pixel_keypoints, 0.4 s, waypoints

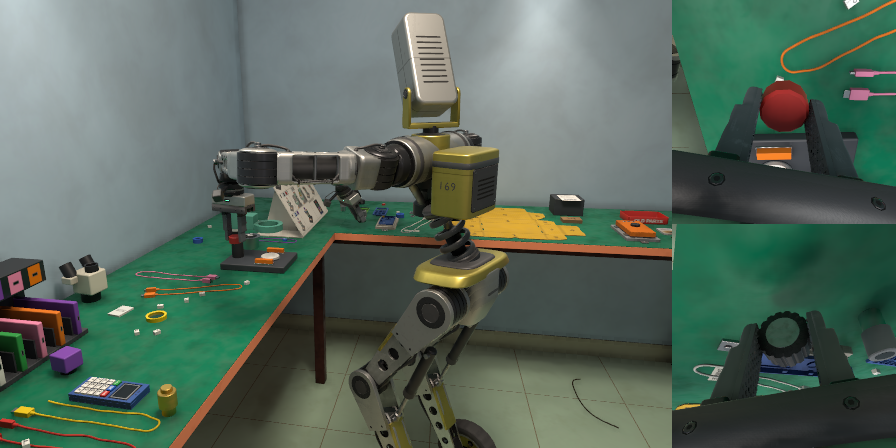R 96 -25 1993, 45 77 45, -47 -22 85, 36. L -277 35 1365, 1 97 26, -89 -11 44, 35. Base. Camera 540, -1 -97 -26

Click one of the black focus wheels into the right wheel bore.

R510454500524491507521488493 L395427504394491495402491514 B500500500
